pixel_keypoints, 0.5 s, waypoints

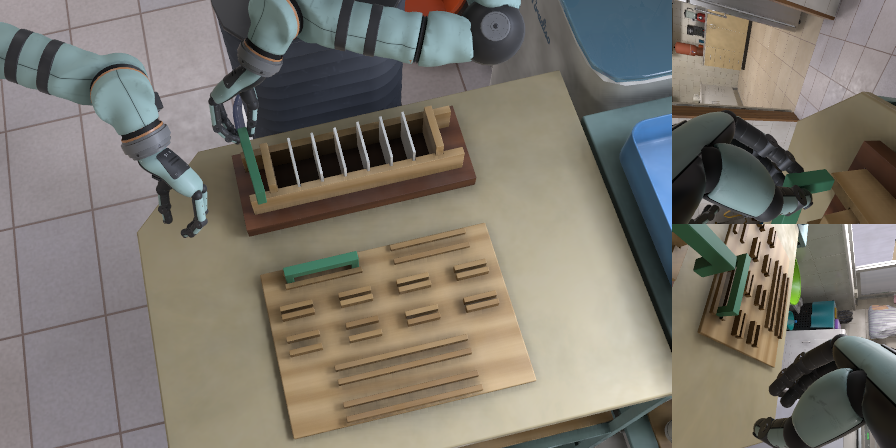R -217 -3 1173, -19 77 60, 89 40 -23, 21, tips 13 22 105, 18 56 105, 3 56 105. L -143 -139 1275, 16 78 60, 97 -23 4, 9, tips 13 -27 105, 18 -49 106, 2 -48 106. Base. Camera 1232, -5 -39 -92

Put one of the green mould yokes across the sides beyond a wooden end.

R350388500331485500356503500t500500500m500499500 L389266498414365503401370505t500483494i499507498m501509496 B500500500
